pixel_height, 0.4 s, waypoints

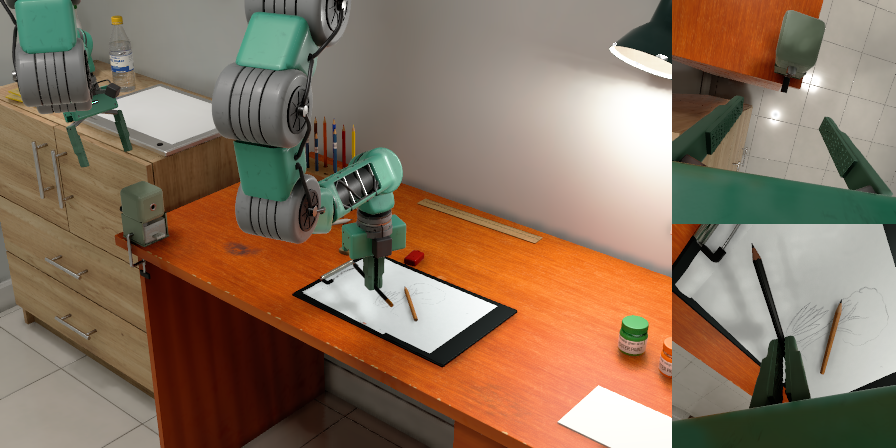R 58 961 1611, -1 100 0, 92 0 40, 6. L -515 834 1992, 26 94 -23, -67 0 -74, 104. Base. Camera 998, -1 45 89, 100 1 0

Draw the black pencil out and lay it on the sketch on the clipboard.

R378303007499502499494 L105152164500500500500 B500500500
